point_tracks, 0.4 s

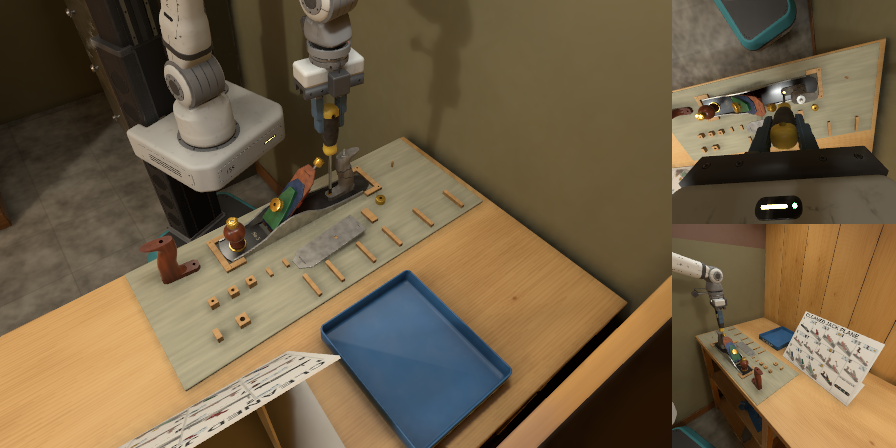R -12 -186 805, -1 67 75, 87 -36 33, 31. Camera 1510, 1 -66 -75
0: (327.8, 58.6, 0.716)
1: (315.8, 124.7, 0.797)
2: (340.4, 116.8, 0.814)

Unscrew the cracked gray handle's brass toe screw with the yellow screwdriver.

0: (326.4, 57.7, 0.719)
1: (316.8, 122.6, 0.802)
2: (336.7, 116.2, 0.816)
